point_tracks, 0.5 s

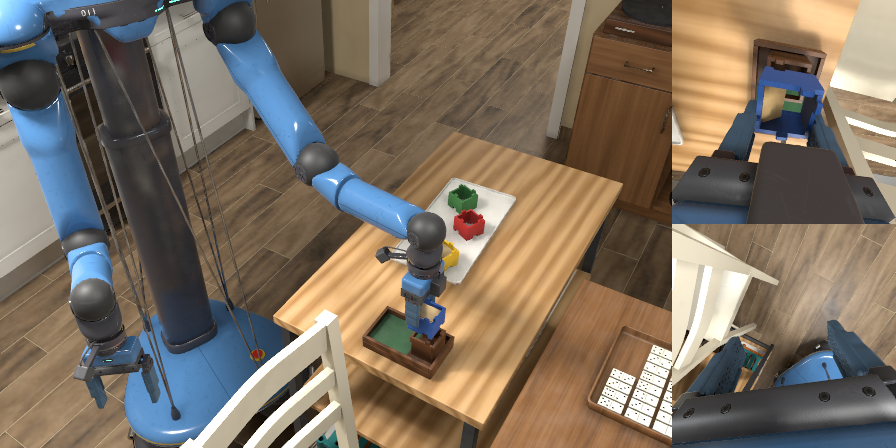R -395 328 1270, 13 88 46, -99 12 6, 94. L 180 183 1417, 3 76 65, -58 55 -61, 57. Base. Camera 1201, -4 -76 -65
0: (108.9, 345.3, 1.215)
1: (156.4, 392.3, 1.266)
2: (98.2, 398.3, 1.274)
10: (422.6, 269.0, 1.339)
11: (410.4, 320.8, 1.394)
12: (428.5, 298.0, 1.441)
base: (0.000, 0.000, 0.000)

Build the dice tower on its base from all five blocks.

0: (109.0, 344.9, 1.215)
1: (156.5, 391.9, 1.266)
2: (98.4, 398.0, 1.274)
10: (422.4, 270.3, 1.339)
11: (411.6, 320.7, 1.397)
12: (427.3, 300.9, 1.438)
